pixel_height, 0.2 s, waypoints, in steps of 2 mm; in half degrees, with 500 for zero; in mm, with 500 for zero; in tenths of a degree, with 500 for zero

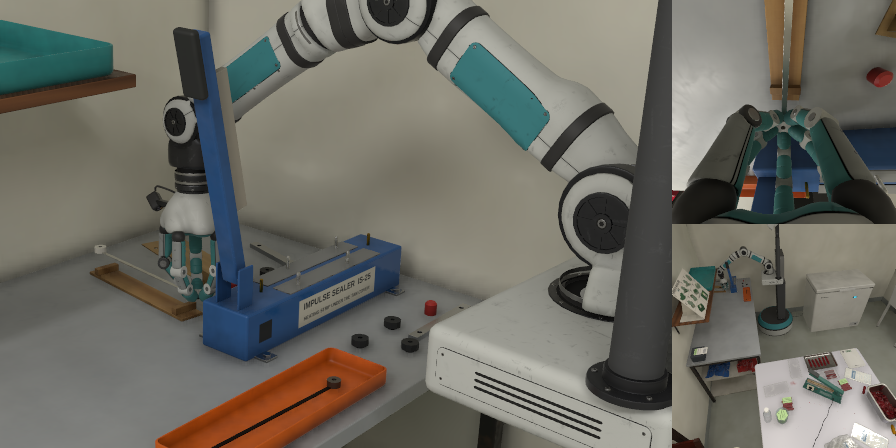R -173 647 1520, 4 99 -11, 99 -6 -15, 12, tips 0 -14 146, 13 -4 146, 7 11 146, -8 12 147, -14 -5 146. Base. Camera 1498, 2 33 94, 100 -5 0

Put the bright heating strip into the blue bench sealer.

R197276435500500500488t500516491i478509484m488482486r513479484l522507485 B500500500
